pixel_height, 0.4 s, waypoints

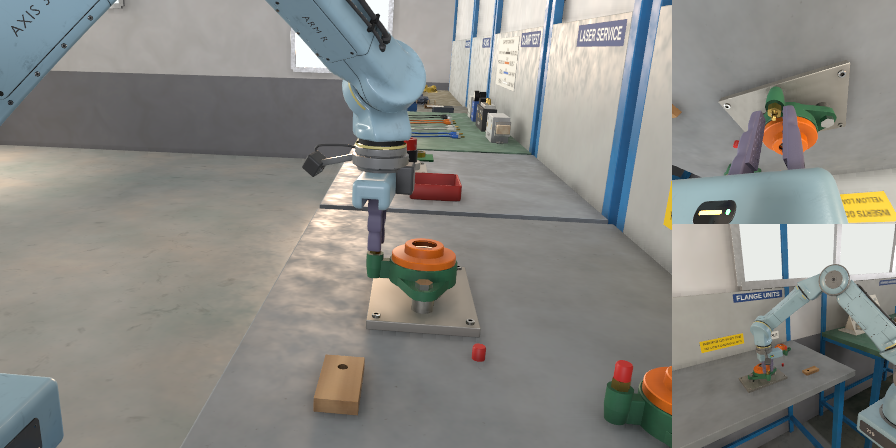R 59 232 739, 1 100 0, 21 0 98, 22. Camera 313, 1 28 96, 100 -2 0

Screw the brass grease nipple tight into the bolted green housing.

R369234082499394500500
